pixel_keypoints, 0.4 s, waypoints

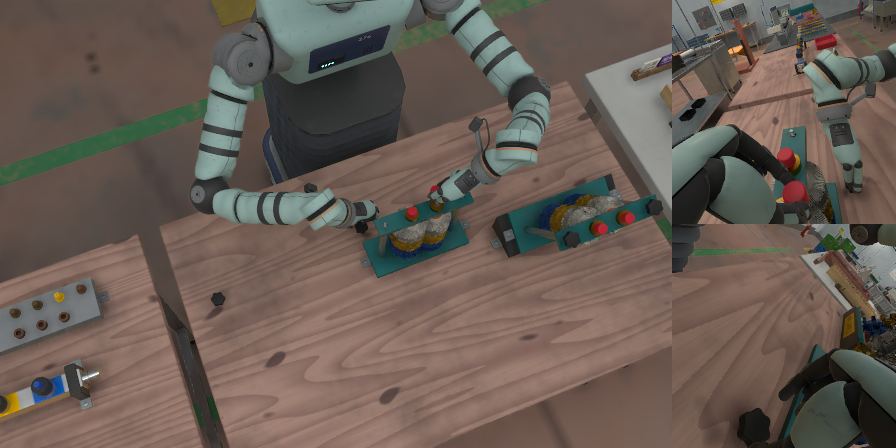R 59 -6 1607, 1 38 92, 94 -33 12, 28, tips 13 11 104, 13 68 105, 5 36 62. L 206 -69 1431, -32 8 95, 66 -70 28, 8, tips 13 -25 104, 14 -53 105, 6 -38 53. Base. Camera 1525, -1 -39 -92

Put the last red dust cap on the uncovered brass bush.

R525463500514501499535489500t500500500i500500500m500500500 L630449497604457496599467497t502490498i501509498m500500501 B500500500
